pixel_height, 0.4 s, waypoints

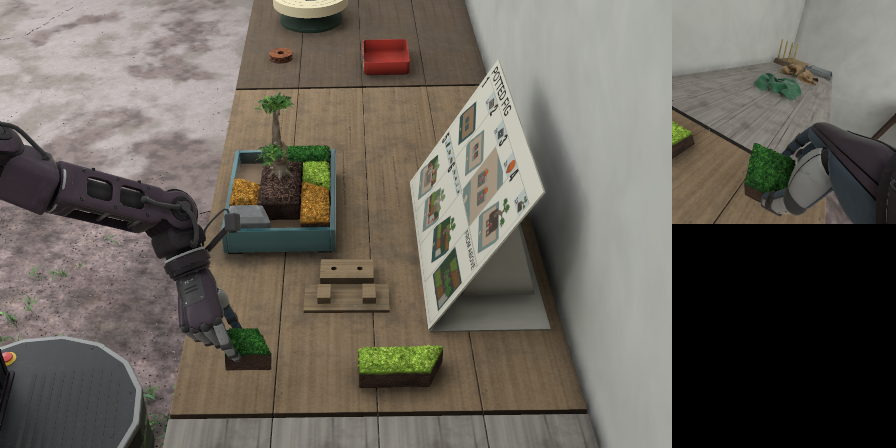R -162 866 897, 41 91 2, 5 0 -100, 30, tips 12 10 105, 13 67 105, 5 38 53, -8 35 48, -18 35 43. Base. Camera 957, -1 59 80, 100 2 0

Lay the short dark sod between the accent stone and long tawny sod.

R207278201501466499485t503522497i502479495m500500499r500500500l501499501
